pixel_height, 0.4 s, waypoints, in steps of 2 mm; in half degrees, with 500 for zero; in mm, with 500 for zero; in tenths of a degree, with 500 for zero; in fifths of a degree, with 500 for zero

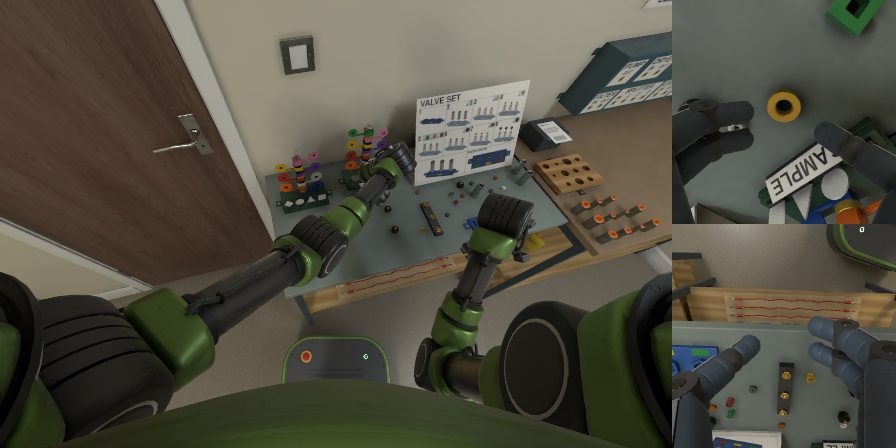R 388 637 285, 0 100 0, -92 0 -38, 38, tips 0 -28 145, 12 27 147, -12 27 147. L 112 735 532, 0 100 0, -82 0 57, 43, tips 0 31 130, 12 -29 131, -12 -29 131. Base. Head 0 60. Camera 1551, 0 87 50, 100 0 0

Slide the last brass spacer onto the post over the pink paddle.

R477249457500500500499t500500500i500500500m500500500 L365202390500500500501t500500500i500500500m500499500 B500500500
